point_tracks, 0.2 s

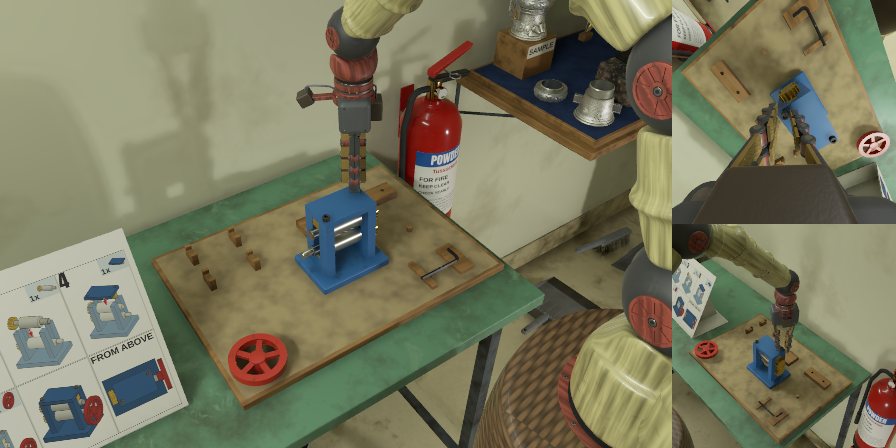R 32 -83 1158, 2 76 65, 3 65 -76, 19. Base. Camera 880, -2 -76 -65
0: (352.7, 119.9, 1.079)
1: (352.4, 170.6, 1.173)
2: (353.4, 183.6, 1.143)
base: (0.000, 0.000, 0.000)

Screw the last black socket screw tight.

0: (353.0, 119.6, 1.079)
1: (347.3, 171.4, 1.171)
2: (359.1, 182.3, 1.145)
